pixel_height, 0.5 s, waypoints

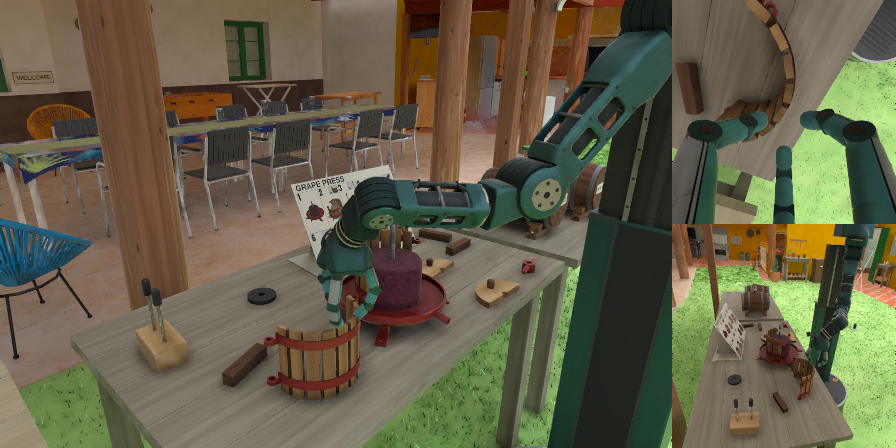R 8 433 732, -3 100 4, 64 5 -77, 40, tips 0 -28 152, 25 14 153, -25 14 152. Base. Camera 619, 0 34 94, 100 1 0

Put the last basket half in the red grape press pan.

R343331142499500500500t500501500i499499500m501500500 B500500500
